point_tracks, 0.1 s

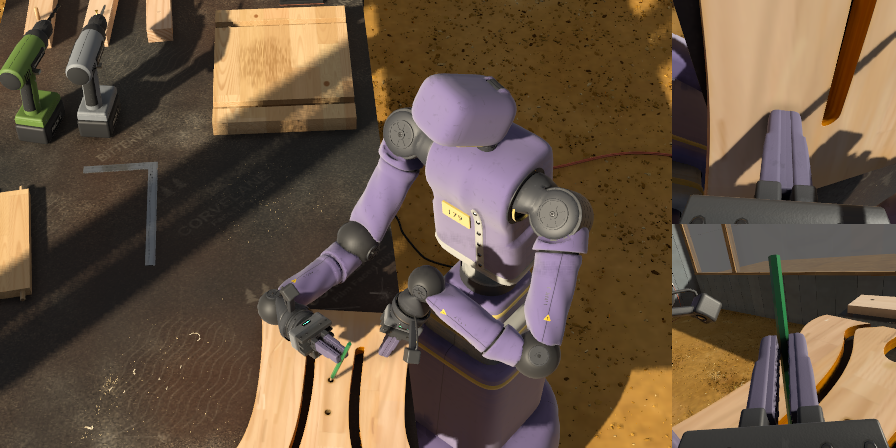R 4 223 1902, 65 40 -65, -75 48 -45, 6. L 91 229 2015, -37 70 61, -93 -33 -18, 0. Camera 2361, 0 -69 -73
0: (293.8, 320.7, 1.980)
1: (342.8, 348.3, 1.908)
2: (331.4, 356.5, 1.896)
10: (411.6, 304.9, 1.942)
11: (379.7, 346.4, 2.013)
12: (389.8, 349.8, 2.016)

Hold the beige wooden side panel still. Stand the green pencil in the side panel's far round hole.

0: (291.9, 321.2, 1.990)
1: (339.3, 349.8, 1.917)
2: (330.6, 356.0, 1.908)
10: (411.3, 306.1, 1.944)
11: (379.6, 347.6, 2.015)
12: (389.7, 351.0, 2.019)
